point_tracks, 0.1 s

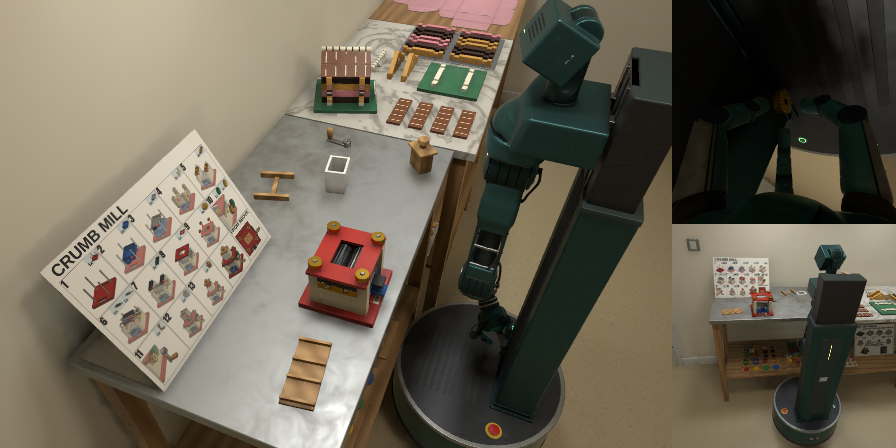R 529 379 1625, 35 77 54, -10 -54 84, 43, tips 0 -29 152, 26 15 152, -26 15 152. Base. Camera 1700, 0 -72 -69
0: (492.1, 315.5, 1.561)
1: (502.5, 347.7, 1.599)
2: (495.3, 333.5, 1.651)
3: (0.000, -0.029, 0.152)
4: (0.026, 0.015, 0.152)
5: (-0.026, 0.015, 0.152)
base: (0.000, 0.000, 0.000)

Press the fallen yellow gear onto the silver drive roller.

0: (491.4, 317.5, 1.568)
1: (501.8, 349.5, 1.606)
2: (494.6, 335.2, 1.658)
3: (0.000, -0.030, 0.152)
